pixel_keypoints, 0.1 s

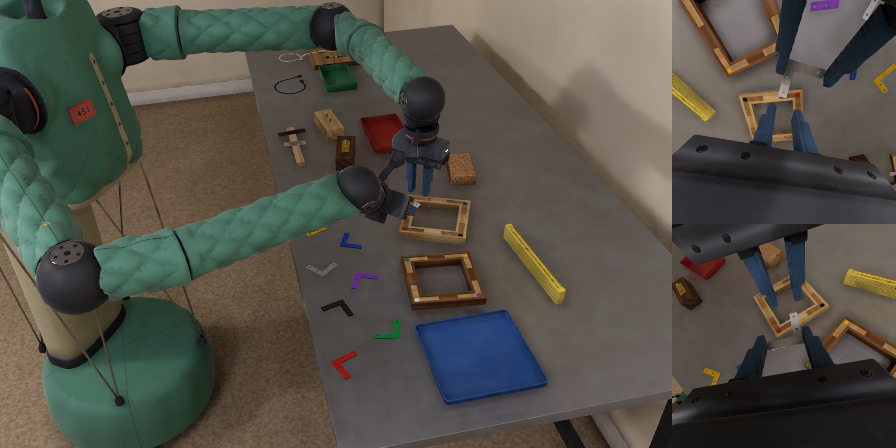R 133 -37 1414, 45 12 88, 83 31 -47, 49. L 177 -77 1441, 4 80 60, -85 -29 44, 23. Camera 953, -4 -80 -60

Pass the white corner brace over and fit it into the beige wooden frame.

R540455503549461502575474505 L580381498569450498587458498
